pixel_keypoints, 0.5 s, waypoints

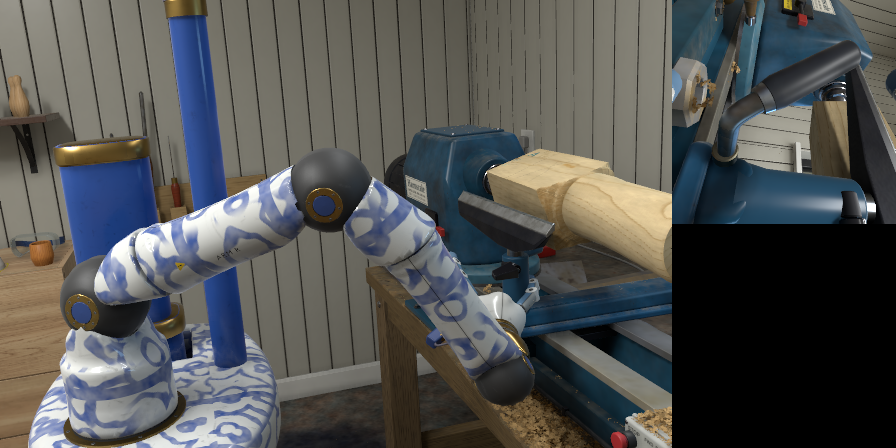R 247 110 1055, 14 -32 94, 19 -92 -34, 137, tips 0 -82 147, 71 41 147, -58 32 150. Camera 1348, -8 -97 -23

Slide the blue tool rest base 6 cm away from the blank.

R630658491616662490638545494t500500500i500500500m517493502
